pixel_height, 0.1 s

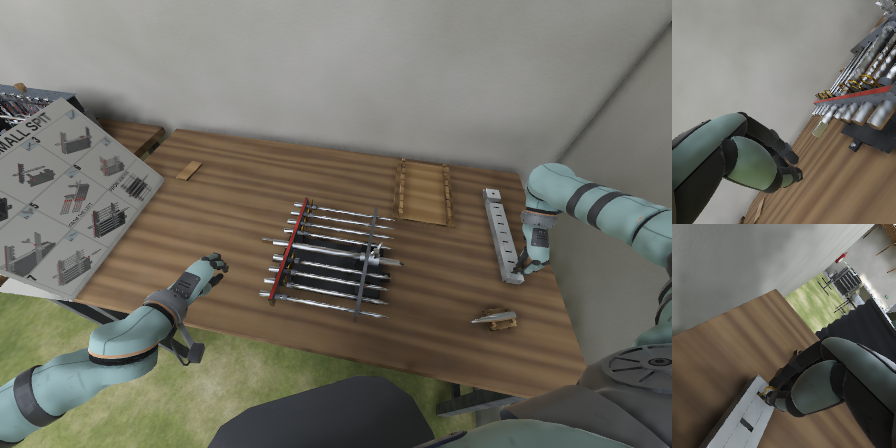R 455 563 327, 0 100 0, -17 0 -99, 1, tips 13 32 105, 18 45 106, 3 44 106. L -227 498 269, 7 83 56, -33 55 -77, 3, tips 13 -31 105, 18 -47 105, 3 -47 105. Base. Camera 614, 1 78 63, 100 -2 0

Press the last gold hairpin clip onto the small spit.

R520266051t500504499i500498500m500500500 L219272116500500500501t500500499i499499500m500500501
